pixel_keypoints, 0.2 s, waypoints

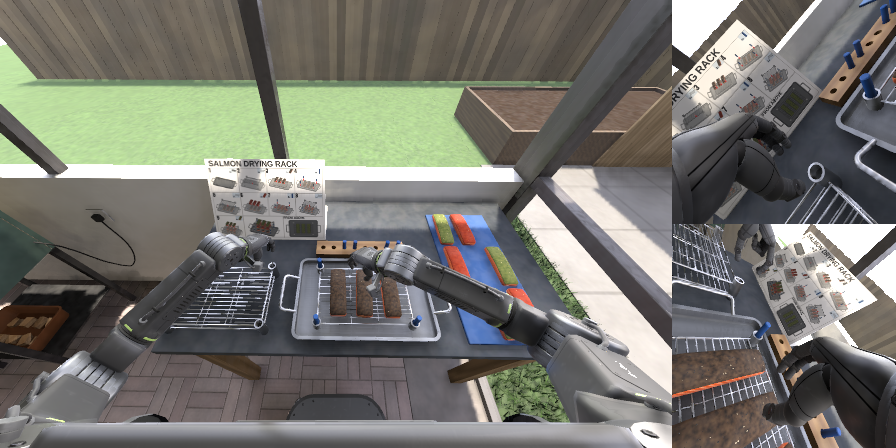R 71 140 662, -4 62 79, -61 -64 47, 39, tips 12 13 104, 20 65 105, 6 65 105, -8 34 56, -18 33 49. L -218 99 697, 2 61 79, -29 76 -58, 40, tips 12 -13 105, 20 -66 105, 5 -66 106, -8 -34 55, -18 -33 50. Base. Head 0 49. Camera 701, 0 -66 -75

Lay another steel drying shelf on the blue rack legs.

R503547471509592471493567475t500501500i500499500m500499500r500500500l501500501 L394513498404556501412536494t500500500i500500500m500500500r500500499l501500500 B500500500
